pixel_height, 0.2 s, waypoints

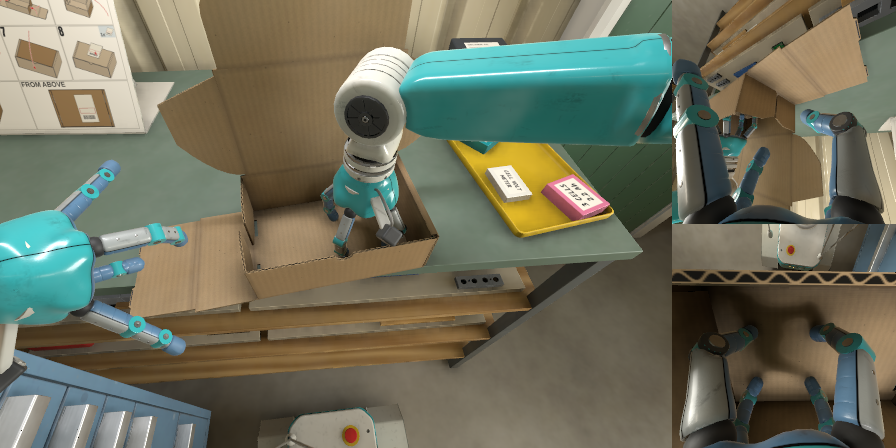R 35 378 270, -2 100 0, -85 -2 53, 76, tips 0 -45 123, 44 0 123, 0 44 123, -45 0 123. L -187 272 163, 35 73 59, -85 52 -14, 52, tips 0 33 123, 96 0 109, 0 -33 123, -96 0 109. Base. Head -6 54. Camera 394, 0 81 59, 100 0 0

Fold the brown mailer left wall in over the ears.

R359230009499500501499t500500500i500500500m500500500r496500501 L128270115512492511499i501500500m500500500r500500500 B500500500 E500500
